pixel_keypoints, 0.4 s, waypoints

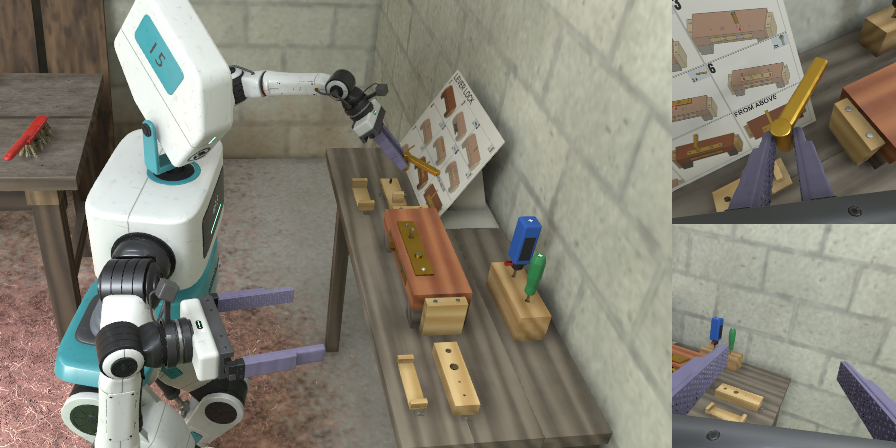R -53 147 1097, 93 -9 37, 36 52 -78, 128. L 173 -161 1906, 63 70 34, -20 56 -80, 21. Base. Camera 1944, 7 -81 -58

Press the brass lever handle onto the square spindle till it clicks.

R385664500 L548398424577442448574436439 B500500500
